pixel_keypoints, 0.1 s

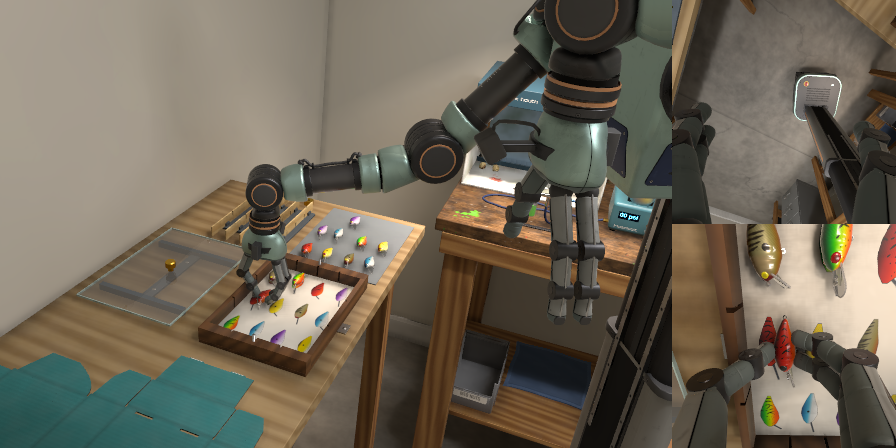R -147 139 1313, -6 88 46, 95 20 -24, 14, tips 0 -16 145, 12 14 146, -12 15 146. L 193 36 615, -6 88 46, -9 -47 88, 126, tips 0 75 145, 12 -74 147, -12 -74 147. Base. Camera 763, 7 -88 -46

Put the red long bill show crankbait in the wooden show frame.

R428525500421599500434603501t500499500i500501500m500501500 L731376501676500500733620500 B500500500
